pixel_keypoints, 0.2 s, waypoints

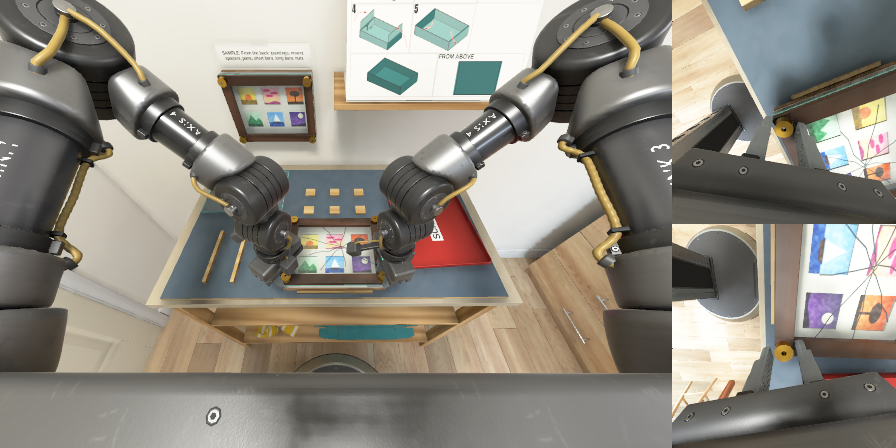R 119 128 558, 0 61 79, -27 -76 58, 32. L -126 128 557, 0 61 80, 57 -65 50, 32. Base. Head 0 53. Camera 597, 0 -61 -79

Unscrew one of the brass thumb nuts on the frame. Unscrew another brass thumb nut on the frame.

R556538499545589500548561500 L438539501459569489438581513 B500500500
